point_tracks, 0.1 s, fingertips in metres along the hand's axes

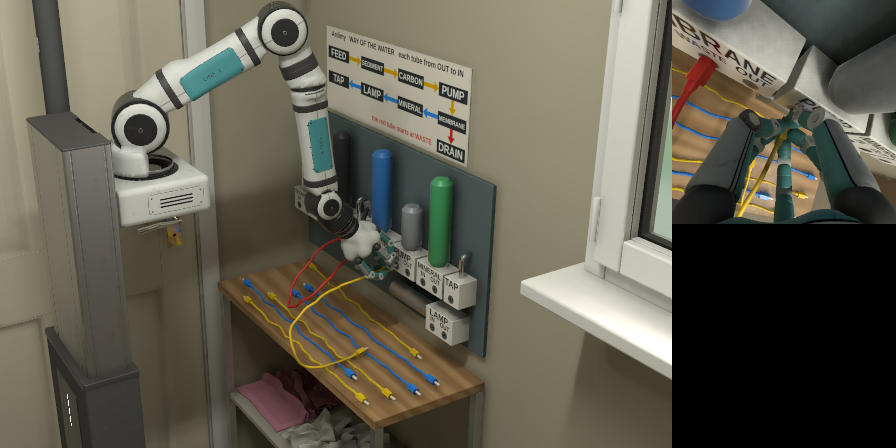R 117 103 2256, 58 60 55, 22 54 -81, 10, tips 0 -9 142, 15 -6 146, 7 9 143, -10 15 144, -14 -8 145. Base. Camera 1956, -1 -93 -38
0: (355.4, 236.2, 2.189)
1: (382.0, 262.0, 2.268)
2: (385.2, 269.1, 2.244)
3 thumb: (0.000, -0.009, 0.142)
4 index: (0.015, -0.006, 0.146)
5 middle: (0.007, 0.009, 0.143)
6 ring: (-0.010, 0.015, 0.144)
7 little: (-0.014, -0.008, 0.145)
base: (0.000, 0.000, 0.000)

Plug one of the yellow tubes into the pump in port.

0: (356.1, 236.4, 2.190)
1: (383.2, 263.4, 2.265)
2: (385.4, 268.1, 2.249)
3 thumb: (0.000, 0.005, 0.133)
4 index: (-0.013, 0.004, 0.124)
5 middle: (-0.007, -0.010, 0.125)
6 ring: (0.006, -0.008, 0.126)
7 little: (0.012, 0.005, 0.125)
